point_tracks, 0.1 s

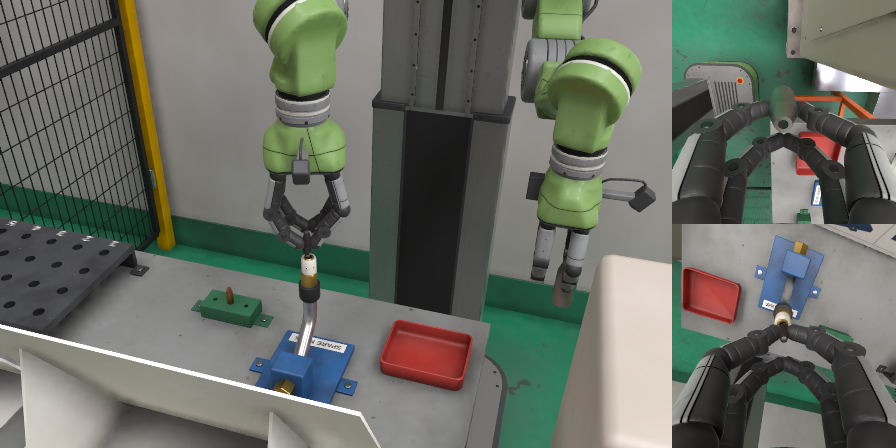R -35 8 789, 1 84 54, -100 2 -2, 3, tips 19 -9 146, 18 10 146, -18 4 146, -18 -6 145. L 277 62 828, 1 84 54, -32 51 -80, 19, tips 18 16 145, 18 -19 145, -18 -4 145, -18 5 145. Base. Camera 627, -1 -84 -54
0: (303.2, 139.9, 0.724)
1: (316.0, 229.6, 0.789)
2: (296.7, 229.9, 0.788)
3: (0.019, -0.009, 0.146)
4: (0.018, 0.010, 0.146)
5: (-0.018, 0.004, 0.146)
6: (-0.018, -0.006, 0.145)
10: (569.8, 189.5, 0.763)
11: (551.3, 280.1, 0.812)
12: (553.0, 262.8, 0.843)
13: (0.018, 0.016, 0.145)
14: (0.018, -0.019, 0.145)
15: (-0.018, -0.004, 0.145)
16: (-0.018, 0.005, 0.145)
base: (0.000, 0.000, 0.000)

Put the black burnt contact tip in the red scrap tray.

0: (306.6, 132.5, 0.718)
1: (317.7, 223.4, 0.783)
2: (301.1, 223.7, 0.783)
3: (0.018, 0.011, 0.135)
4: (0.018, -0.019, 0.129)
5: (-0.018, -0.025, 0.126)
6: (-0.018, 0.022, 0.127)
10: (570.0, 189.5, 0.763)
11: (551.9, 276.7, 0.818)
12: (552.9, 266.0, 0.837)
13: (0.018, -0.017, 0.126)
14: (0.017, 0.029, 0.109)
15: (-0.018, 0.039, 0.106)
16: (-0.018, -0.039, 0.106)
